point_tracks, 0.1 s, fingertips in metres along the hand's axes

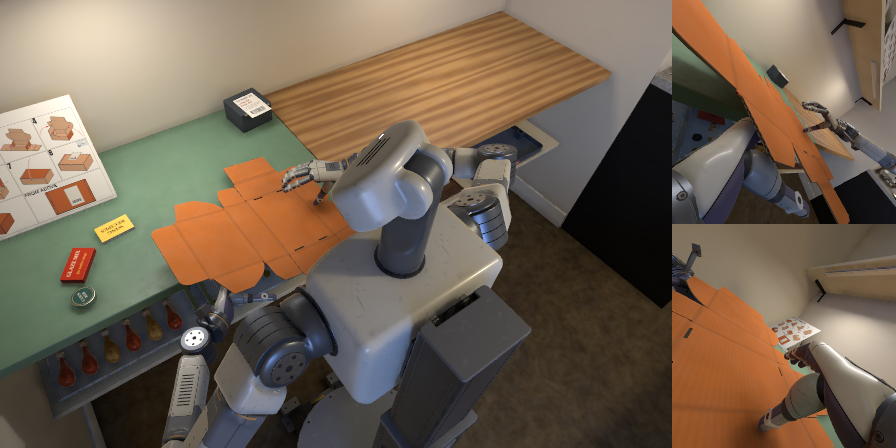R -93 -83 1330, -64 57 52, -75 -30 -59, 95, tips 19 -4 126, 21 106 124, 4 106 126, -13 107 122, -28 104 102. L -183 138 1164, 88 -28 39, 47 68 -56, 96, tips 15 12 123, 21 -106 124, 4 -106 125, -13 -107 122, -28 -104 102. Base. Camera 1873, 3 -64 -77
0: (328.8, 167.1, 1.267)
1: (317.7, 200.3, 1.364)
2: (285.7, 186.8, 1.296)
3 thumb: (0.019, -0.004, 0.126)
4 index: (0.021, 0.106, 0.124)
5 middle: (0.004, 0.106, 0.126)
6 ring: (-0.013, 0.107, 0.122)
7 little: (-0.028, 0.104, 0.102)
10: (214.3, 294.9, 1.117)
11: (270.7, 296.3, 1.132)
12: (252.8, 261.5, 1.197)
13 thumb: (0.015, 0.012, 0.123)
14 index: (0.021, -0.106, 0.124)
15 middle: (0.004, -0.106, 0.125)
16 ring: (-0.013, -0.107, 0.122)
17 little: (-0.028, -0.104, 0.102)
base: (0.000, 0.000, 0.000)

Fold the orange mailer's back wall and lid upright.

0: (327.1, 169.4, 1.278)
1: (318.9, 202.8, 1.376)
2: (285.8, 191.7, 1.308)
3 thumb: (0.022, -0.043, 0.105)
5 middle: (0.004, 0.106, 0.125)
10: (216.9, 311.3, 1.134)
11: (272.2, 307.1, 1.145)
12: (251.9, 273.0, 1.208)
14 index: (0.022, -0.106, 0.124)
base: (0.000, 0.000, 0.001)
